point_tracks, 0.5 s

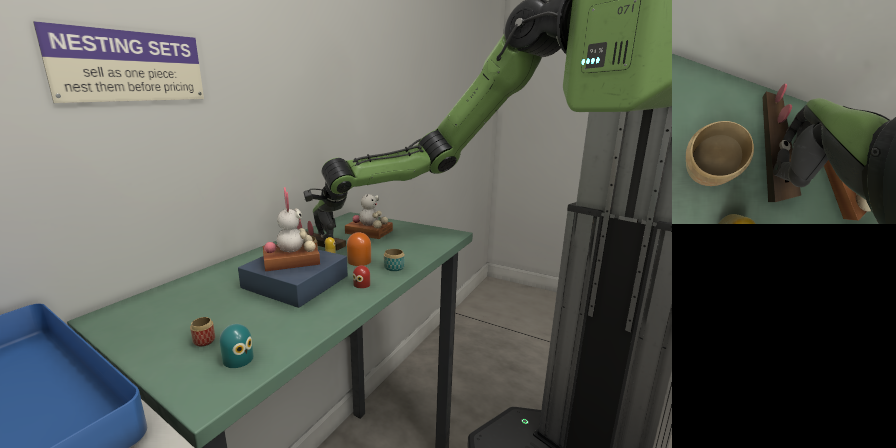R -29 43 1096, 9 95 31, -36 -26 89, 4, tips 17 33 106, 18 60 107, 6 43 73, -10 41 65. Base. Camera 376, -5 -95 -29
0: (320.2, 197.0, 1.058)
1: (326.0, 239.7, 1.085)
2: (323.1, 237.2, 1.107)
3: (0.017, 0.033, 0.106)
4: (0.018, 0.060, 0.107)
5: (0.006, 0.043, 0.073)
6: (-0.010, 0.041, 0.065)
base: (0.000, 0.000, 0.000)

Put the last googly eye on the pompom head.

0: (319.7, 187.9, 1.048)
1: (325.1, 230.8, 1.079)
2: (322.7, 228.6, 1.097)
3: (0.018, 0.035, 0.105)
4: (0.018, 0.056, 0.107)
5: (0.006, 0.043, 0.067)
6: (-0.010, 0.041, 0.059)
